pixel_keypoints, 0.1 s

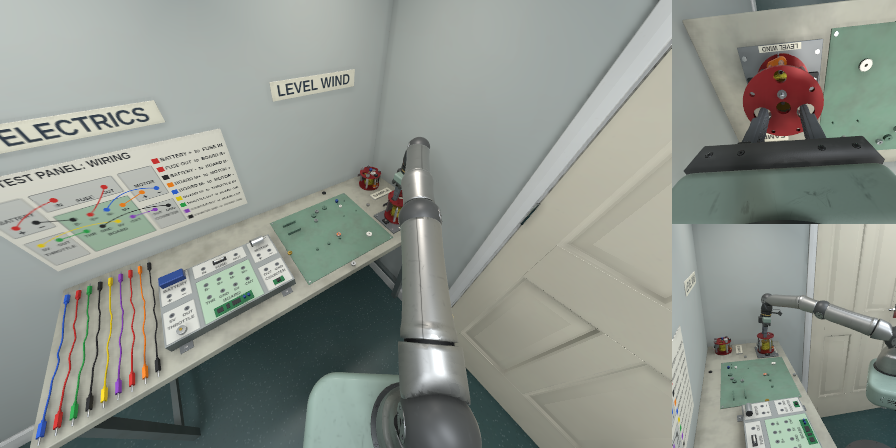R 274 -123 958, -7 64 77, -84 39 -39, 44. Head 2 45. Camera 719, 0 -70 -71

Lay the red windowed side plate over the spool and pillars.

R570425507566455504557462509
